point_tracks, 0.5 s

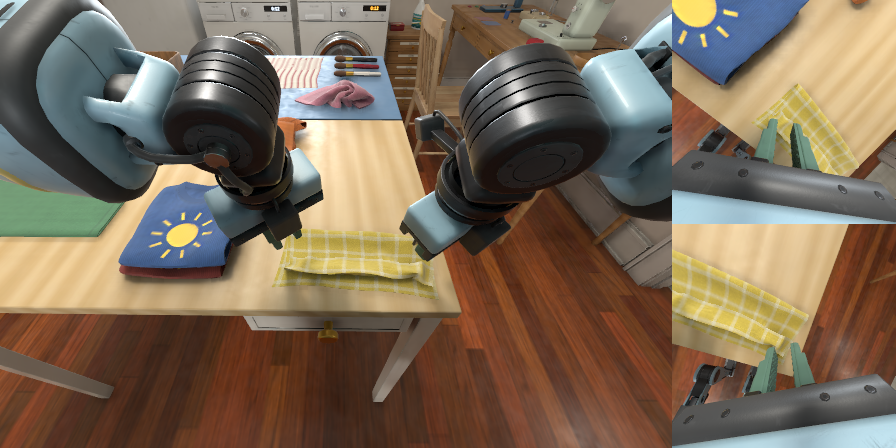R 130 28 365, 4 45 89, 84 -50 22, 20. L -71 15 379, 3 46 89, 84 -49 23, 20. Base. Camera 1171, 0 -67 -74
0: (467.4, 195.5, 0.257)
1: (420.2, 251.3, 0.360)
2: (442.8, 236.1, 0.369)
10: (261.2, 183.1, 0.272)
11: (296.7, 226.7, 0.383)
12: (271.6, 240.8, 0.374)
base: (0.000, 0.000, 0.000)

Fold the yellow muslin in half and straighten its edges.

0: (464.3, 178.2, 0.272)
1: (424.0, 245.4, 0.367)
2: (437.3, 227.9, 0.381)
10: (265.7, 170.2, 0.288)
11: (293.5, 220.7, 0.396)
12: (275.5, 236.9, 0.382)
